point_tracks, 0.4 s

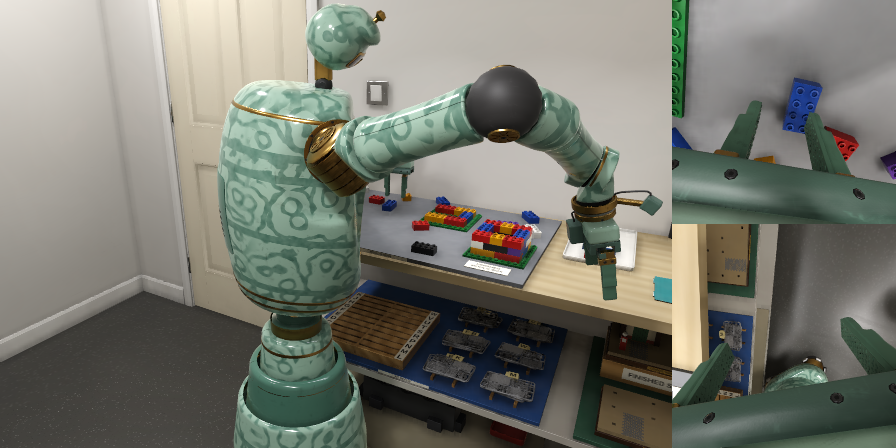R 475 91 919, 26 89 37, -19 43 -88, 110. L 201 -105 1725, 2 94 34, -90 -13 41, 45. Base. Camera 571, -1 -94 -35
0: (594.0, 213.9, 0.875)
1: (590.0, 256.2, 0.977)
2: (609.4, 293.4, 0.862)
10: (395.3, 157.1, 1.685)
11: (385.3, 191.0, 1.739)
12: (403.7, 193.1, 1.712)
base: (0.000, 0.000, 0.000)

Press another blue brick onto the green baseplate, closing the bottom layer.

0: (594.2, 214.3, 0.875)
1: (590.2, 256.6, 0.977)
2: (609.6, 293.8, 0.862)
10: (389.6, 160.1, 1.700)
11: (379.7, 193.7, 1.754)
12: (397.9, 195.8, 1.728)
